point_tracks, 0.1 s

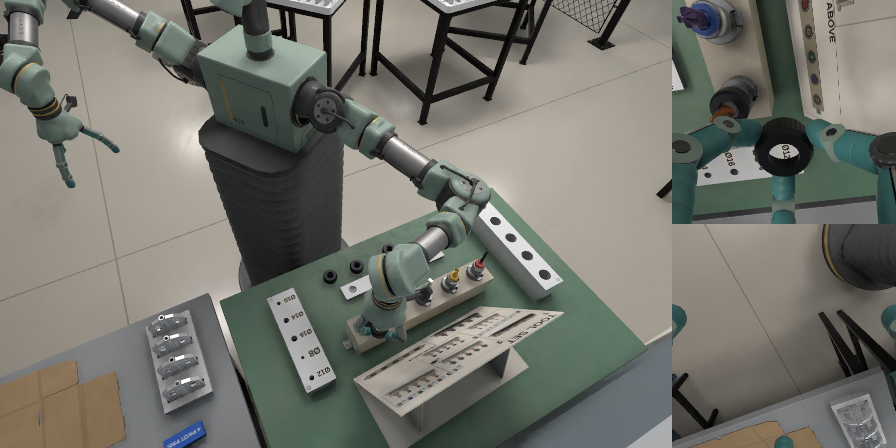R -660 -167 1020, 0 59 81, 87 39 -29, 142, tips 0 -82 147, 71 41 147, -71 41 147. L 97 230 871, -1 60 80, 74 54 -40, 36, tips 0 26 146, 22 -13 146, -22 -13 146. Base. Camera 1044, 1 -59 -80
0: (55.1, 121.8, 0.923)
1: (60.4, 148.1, 1.043)
2: (103.3, 169.8, 0.996)
3: (0.000, -0.082, 0.147)
4: (0.071, 0.041, 0.147)
5: (-0.071, 0.041, 0.147)
10: (384.3, 302.9, 0.775)
11: (388.5, 334.6, 0.860)
12: (368.8, 318.3, 0.883)
13: (0.000, 0.026, 0.146)
14: (0.022, -0.013, 0.146)
15: (-0.022, -0.013, 0.146)
base: (0.000, 0.000, 0.000)

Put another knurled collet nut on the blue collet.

0: (55.1, 121.7, 0.923)
1: (60.4, 148.1, 1.043)
2: (103.3, 169.7, 0.997)
10: (392.7, 288.4, 0.787)
11: (395.3, 315.1, 0.880)
12: (377.2, 310.8, 0.886)
13: (0.000, 0.017, 0.143)
14: (0.012, -0.007, 0.142)
15: (-0.011, -0.007, 0.142)
base: (0.000, 0.000, -0.001)
